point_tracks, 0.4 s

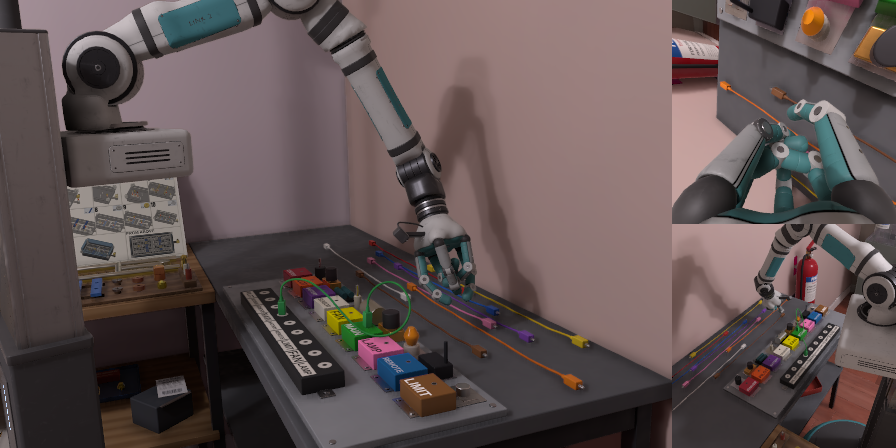R 220 127 1122, 24 92 -31, 31 23 92, 20, tips 0 11 131, 19 -7 147, -13 -18 87, -12 16 146, 13 8 112. Base. Camera 445, -4 -98 -19
0: (437.4, 232.0, 1.159)
1: (455.2, 292.0, 1.103)
2: (458.2, 294.8, 1.140)
3: (0.000, 0.011, 0.131)
4: (0.019, -0.007, 0.147)
5: (-0.013, -0.018, 0.087)
6: (-0.012, 0.016, 0.146)
7: (0.013, 0.008, 0.112)
base: (0.000, 0.000, 0.000)

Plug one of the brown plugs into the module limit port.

0: (439.6, 244.3, 1.158)
1: (457.2, 304.8, 1.100)
2: (460.2, 307.6, 1.140)
3: (0.000, 0.018, 0.123)
4: (0.020, -0.007, 0.147)
5: (-0.013, -0.017, 0.093)
7: (0.019, 0.006, 0.103)
